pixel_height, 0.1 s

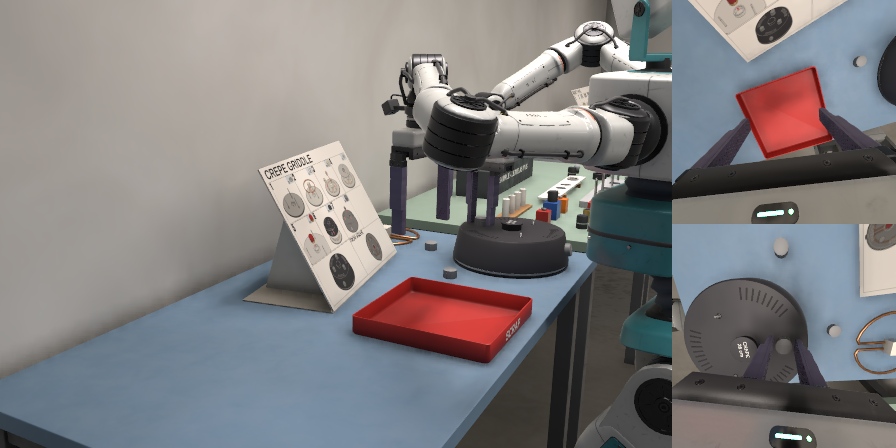R 338 407 1645, 0 100 0, -75 0 66, 39. L 153 315 1262, 0 100 0, 66 0 75, 128. Base. Camera 502, 0 25 97, 100 0 0

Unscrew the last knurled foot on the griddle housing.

R480217094500501500461 L421219186 B500500500
